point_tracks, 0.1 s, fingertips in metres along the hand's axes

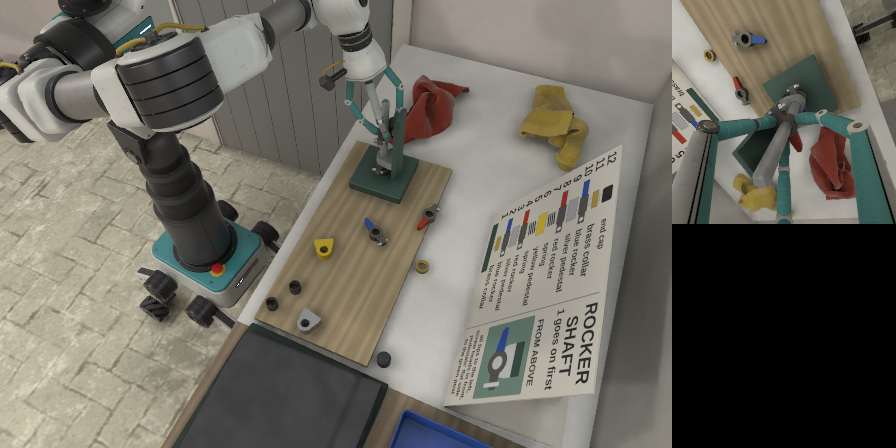R 101 -190 1056, 31 63 71, -6 -74 68, 25, tips 0 -17 199, 20 11 199, -14 8 199. Camera 937, -5 -56 -83
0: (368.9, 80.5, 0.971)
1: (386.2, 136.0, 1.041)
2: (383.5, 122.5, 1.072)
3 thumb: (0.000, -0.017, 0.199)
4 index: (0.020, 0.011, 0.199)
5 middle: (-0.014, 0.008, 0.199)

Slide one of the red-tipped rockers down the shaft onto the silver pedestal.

0: (364.4, 99.4, 1.015)
1: (384.8, 148.9, 1.086)
2: (383.2, 140.4, 1.106)
3 thumb: (0.001, -0.008, 0.196)
4 index: (0.004, 0.000, 0.194)
5 middle: (-0.006, 0.005, 0.197)
